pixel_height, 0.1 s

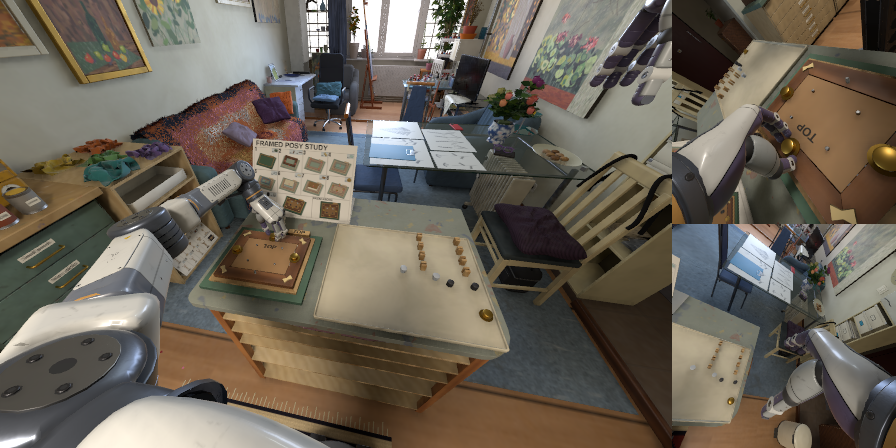R 373 56 339, 0 100 0, 42 0 91, 96, tips 15 -12 123, 21 106 124, 4 106 125, -13 107 122, -28 104 102. L -218 541 561, 0 100 0, -87 0 49, 30, tips 15 -25 124, 24 -69 126, 6 -69 125, -10 -41 63, -22 -39 57. Base. Head 25 41. Camera 599, 0 66 75, 100 0 0

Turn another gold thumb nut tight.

R621083543 L272234058500451500501t500500500i500500500m500500500r500501503l500500501 B500500500
